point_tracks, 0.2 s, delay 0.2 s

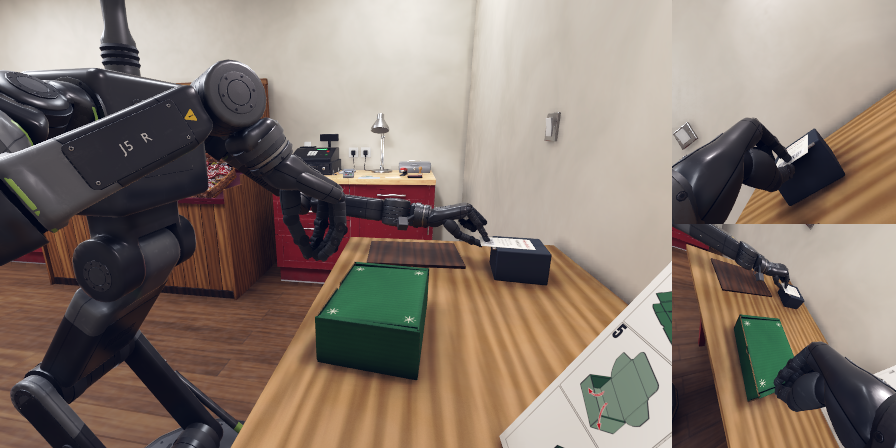R -34 35 493, 1 96 26, 88 -14 46, 0, tips 15 41 124, 22 51 125, 4 49 125, -12 51 121, -28 53 109. L 358 37 849, 72 69 -7, -62 68 40, 0, tips 15 -36 124, 17 -53 126, 6 -44 71, -10 -40 63, -21 -40 57. Base. Camera 1189, -2 -97 -25
0: (308.0, 162.2, 0.461)
1: (304.4, 248.8, 0.488)
2: (317.3, 246.4, 0.497)
3: (0.015, 0.041, 0.124)
4: (0.022, 0.051, 0.125)
5: (0.004, 0.049, 0.125)
6: (-0.012, 0.051, 0.121)
7: (-0.028, 0.053, 0.109)
10: (445.1, 204.3, 0.857)
11: (478.1, 240.8, 0.853)
12: (484.6, 235.4, 0.845)
13: (0.015, -0.036, 0.124)
14: (0.017, -0.053, 0.126)
15: (0.006, -0.044, 0.071)
16: (-0.010, -0.040, 0.063)
17: (-0.021, -0.040, 0.057)
base: (0.000, 0.000, 0.000)

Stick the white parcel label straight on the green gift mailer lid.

0: (308.3, 162.3, 0.461)
1: (304.7, 248.9, 0.488)
2: (317.5, 246.5, 0.498)
3: (0.015, 0.044, 0.123)
4: (0.021, 0.048, 0.125)
5: (0.004, 0.049, 0.124)
10: (446.1, 197.7, 0.852)
11: (479.0, 234.6, 0.848)
12: (485.7, 229.1, 0.840)
13: (0.016, -0.044, 0.121)
14: (0.018, -0.044, 0.122)
15: (0.006, -0.044, 0.066)
16: (-0.010, -0.040, 0.059)
17: (-0.020, -0.040, 0.054)
